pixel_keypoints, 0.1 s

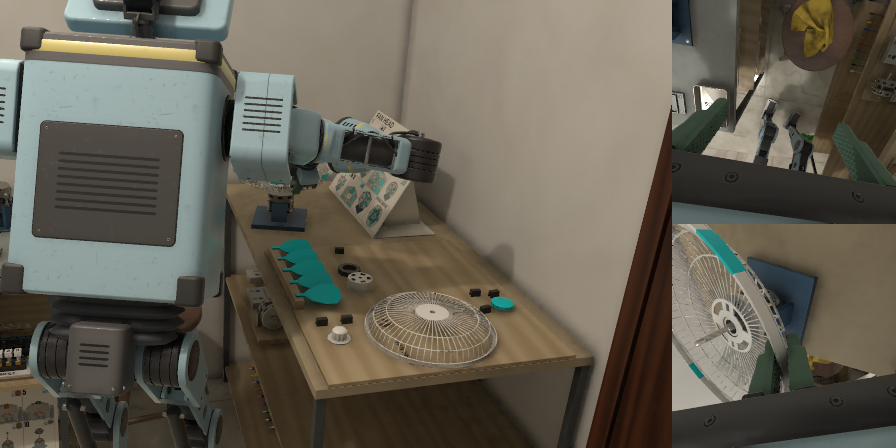R -107 -97 1852, -26 51 82, 27 85 -45, 9. L -600 -206 1771, -7 93 37, 97 -3 24, 110. Base. Camera 754, 7 -93 -37

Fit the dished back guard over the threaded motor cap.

R469406502458440501460449503 L262309500 B500500500
